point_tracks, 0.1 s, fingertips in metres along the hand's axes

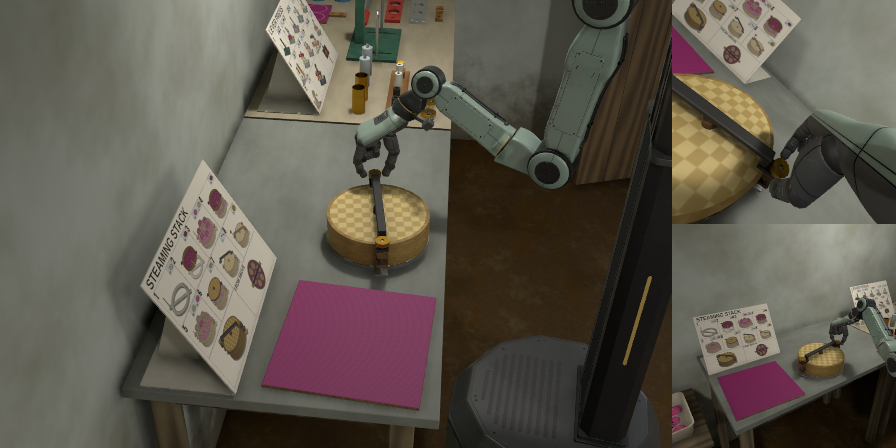R 96 -131 2034, 1 80 60, -100 4 -4, 21, tips 18 29 148, 20 84 150, 8 54 76, -14 52 67. Base. Camera 1214, 0 -80 -60
0: (374.8, 128.0, 1.962)
1: (381.8, 169.7, 2.035)
2: (365.4, 170.3, 2.033)
3 thumb: (0.018, 0.029, 0.148)
4 index: (0.020, 0.084, 0.150)
5 middle: (0.008, 0.054, 0.076)
6 ring: (-0.014, 0.052, 0.067)
base: (0.000, 0.000, 0.000)

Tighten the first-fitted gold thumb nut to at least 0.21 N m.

0: (375.0, 127.9, 1.962)
1: (381.6, 168.7, 2.039)
2: (366.1, 171.3, 2.030)
4 index: (0.021, 0.083, 0.150)
5 middle: (0.008, 0.052, 0.086)
6 ring: (-0.014, 0.049, 0.077)
